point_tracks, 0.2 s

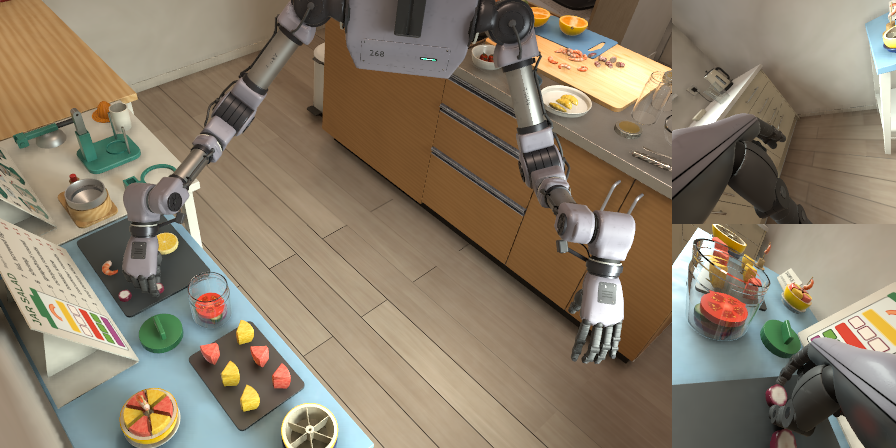R -441 153 1402, -4 71 71, -1 71 -71, 12, tips 15 27 124, 22 64 125, 5 44 72, -11 40 64, -27 37 57. L 493 221 1175, -4 70 71, 15 -70 70, 96, tips 15 12 123, 26 -105 124, 5 -106 125, -16 -106 122, -40 -102 103. Base. Camera 1144, 4 -70 -71
0: (144.7, 252.9, 1.317)
1: (155.7, 280.6, 1.413)
2: (152.7, 291.0, 1.390)
3: (0.015, 0.027, 0.124)
4: (0.022, 0.064, 0.125)
5: (0.005, 0.044, 0.072)
6: (-0.011, 0.040, 0.064)
7: (-0.027, 0.037, 0.057)
10: (597.2, 295.0, 1.090)
11: (571.9, 308.3, 1.215)
12: (580.0, 355.4, 1.134)
13: (0.015, 0.012, 0.123)
14: (0.026, -0.105, 0.124)
15: (0.005, -0.106, 0.125)
16: (-0.016, -0.106, 0.122)
17: (-0.040, -0.102, 0.103)
base: (0.000, 0.000, 0.000)

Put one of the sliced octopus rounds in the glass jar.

0: (144.1, 249.2, 1.308)
1: (154.6, 279.3, 1.400)
2: (152.8, 285.7, 1.386)
3: (0.016, 0.037, 0.122)
4: (0.021, 0.054, 0.122)
5: (0.005, 0.044, 0.069)
6: (-0.011, 0.040, 0.061)
7: (-0.027, 0.037, 0.056)
